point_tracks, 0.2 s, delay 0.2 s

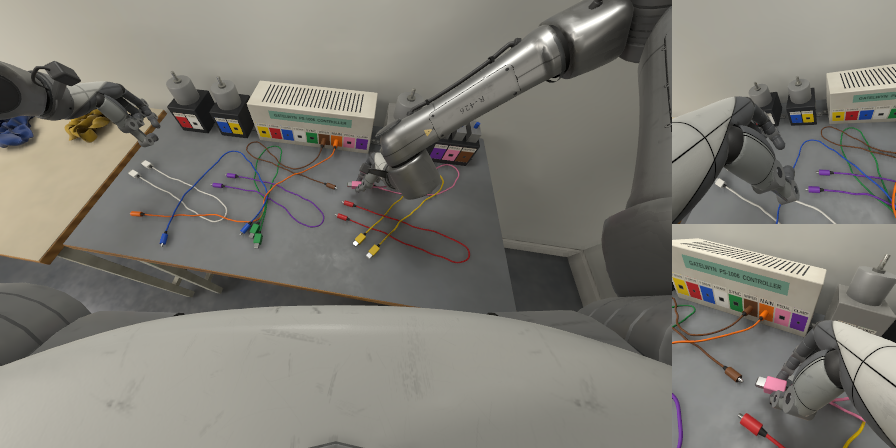R 68 -119 644, -42 36 83, 16 -87 46, 7, tips 15 32 134, 17 61 135, 7 48 68, -11 46 61. L -396 -202 494, 33 36 87, 26 85 -45, 13, tips 16 -30 122, 18 -72 123, 7 -47 80, -11 -43 71. Base. Head 0 62. Camera 1391, 0 -47 -88
0: (383.6, 156.2, 0.544)
1: (358.2, 185.4, 0.638)
2: (359.2, 178.2, 0.650)
3: (0.015, 0.032, 0.134)
4: (0.017, 0.061, 0.135)
5: (0.007, 0.048, 0.068)
6: (-0.011, 0.046, 0.061)
10: (84.7, 82.2, 0.390)
11: (154.9, 136.7, 0.487)
12: (156.4, 126.6, 0.502)
13: (0.016, -0.030, 0.122)
14: (0.018, -0.072, 0.123)
15: (0.007, -0.047, 0.080)
16: (-0.011, -0.043, 0.071)
base: (0.000, 0.000, 0.000)
head: (-0.001, 1.081)

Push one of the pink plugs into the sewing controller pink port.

0: (384.9, 150.1, 0.527)
1: (358.8, 180.2, 0.623)
2: (359.5, 174.6, 0.632)
3: (0.016, 0.043, 0.131)
4: (0.019, 0.052, 0.131)
5: (0.007, 0.048, 0.067)
10: (85.1, 82.4, 0.390)
11: (155.2, 136.9, 0.488)
12: (156.6, 126.6, 0.503)
14: (0.017, -0.072, 0.123)
